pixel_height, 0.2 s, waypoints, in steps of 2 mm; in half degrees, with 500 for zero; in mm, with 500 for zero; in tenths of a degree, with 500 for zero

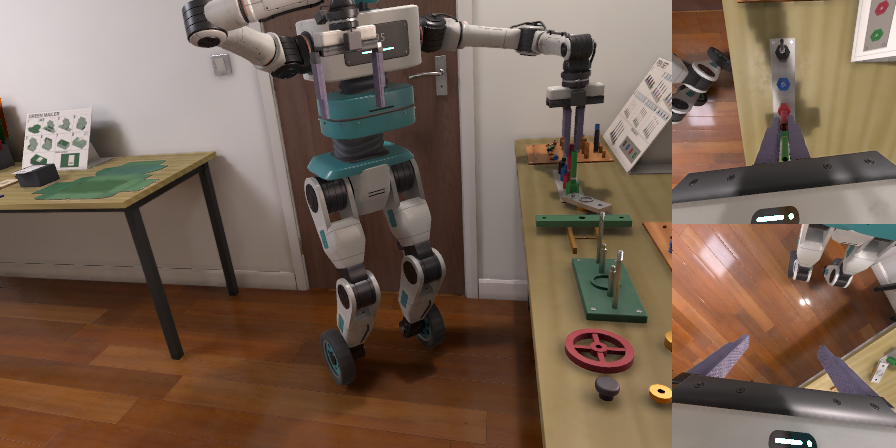R 14 188 1109, 0 100 0, 91 0 42, 128. L 591 404 1298, 0 100 1, 98 0 -18, 14. Base. Camera 1264, -5 39 92, 99 13 0

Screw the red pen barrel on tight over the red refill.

R352107538 L570147430500554500497 B500500500
